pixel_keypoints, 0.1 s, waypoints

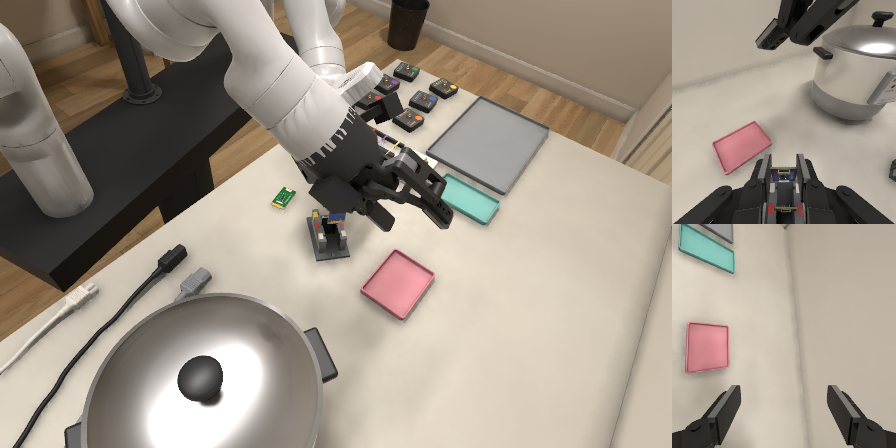R 86 -6 481, 68 58 44, 57 -4 -82, 85. L 4 -47 647, 12 99 -5, -96 11 -24, 27. Camera 603, 10 -62 -78

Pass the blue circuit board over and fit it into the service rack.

R504387498544493499609485500 L488358529491469534503467523
